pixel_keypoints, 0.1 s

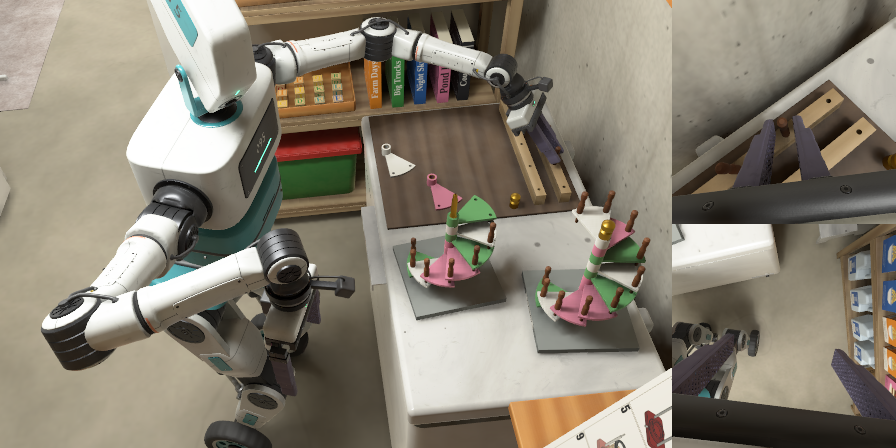R -57 213 1136, 6 65 76, -26 74 -62, 128. L 533 -170 1658, 60 69 39, -43 70 -57, 24. Base. Camera 1248, -6 -65 -76

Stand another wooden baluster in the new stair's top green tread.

L693339500715400503718389497 B500500500
